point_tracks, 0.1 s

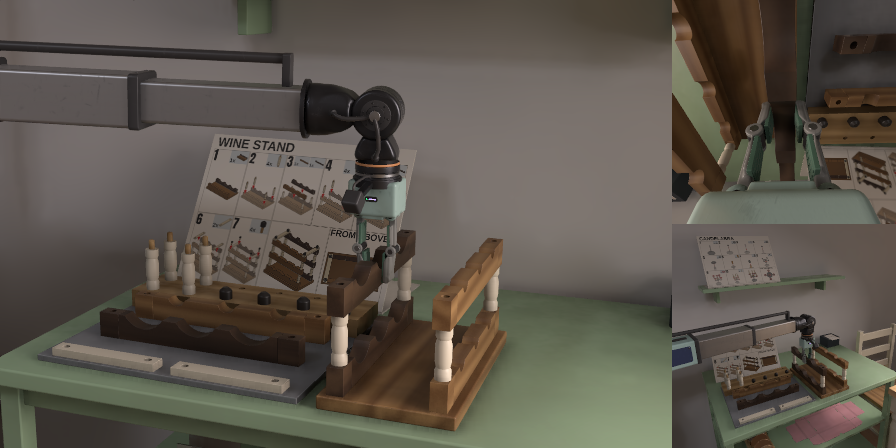R 57 66 1407, -1 97 24, -94 -9 34, 24. Camera 1336, 1 -97 -23
0: (376.2, 187.4, 1.378)
1: (389.1, 270.4, 1.400)
2: (360.5, 267.2, 1.414)

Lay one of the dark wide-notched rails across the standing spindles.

0: (376.2, 187.4, 1.378)
1: (394.5, 271.0, 1.397)
2: (355.2, 266.6, 1.417)
